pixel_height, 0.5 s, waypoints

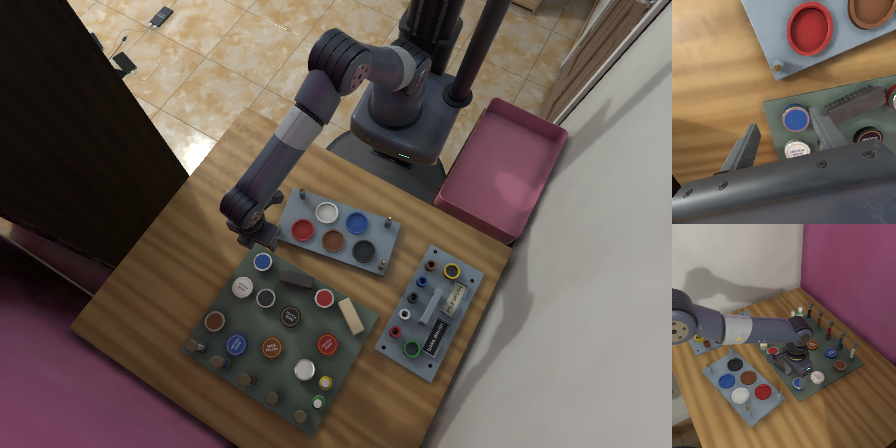R -181 1015 326, 0 100 1, 90 0 -43, 66. Base. Camera 1116, 1 94 34, 100 -1 0

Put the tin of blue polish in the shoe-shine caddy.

R260258068499500500500 B500500500
